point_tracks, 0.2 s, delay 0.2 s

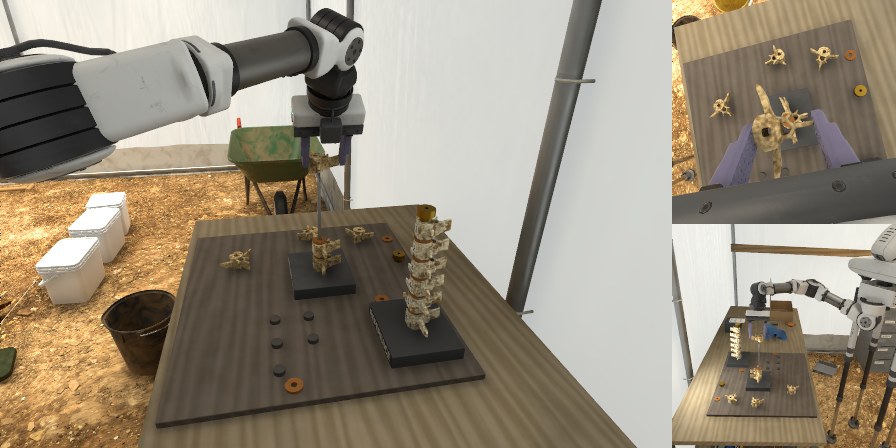R -22 -117 744, -8 58 81, 98 -8 16, 55. Base. Camera 502, 0 -89 -45
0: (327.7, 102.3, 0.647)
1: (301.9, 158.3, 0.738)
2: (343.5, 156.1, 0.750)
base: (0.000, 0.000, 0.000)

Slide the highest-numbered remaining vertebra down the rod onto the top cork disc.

0: (330.6, 105.8, 0.661)
1: (307.9, 160.2, 0.753)
2: (343.2, 158.2, 0.763)
